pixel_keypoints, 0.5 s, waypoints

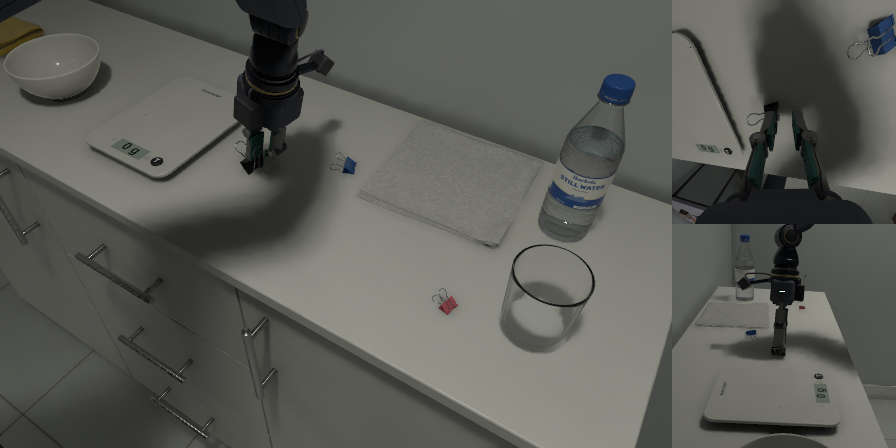R -102 -96 785, -18 56 81, 74 61 -26, 21. Camera 1329, -1 -70 -72

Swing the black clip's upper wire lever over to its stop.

R432307511413387510434412511
